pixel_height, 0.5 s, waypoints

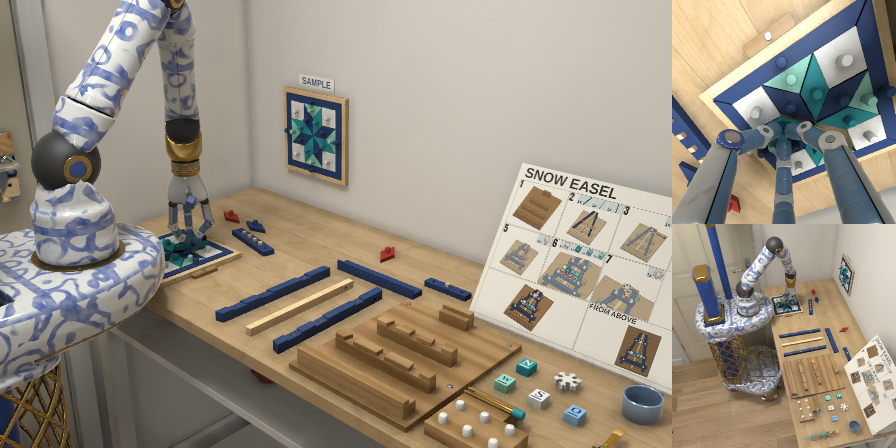R -318 652 1539, -1 100 0, -97 -1 26, 8, tips 0 -12 146, 9 5 146, -12 7 146. Base. Camera 696, 0 37 93, 100 0 0

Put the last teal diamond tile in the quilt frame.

R189240034500500500492t500506497i492497496m508496496 B500500500
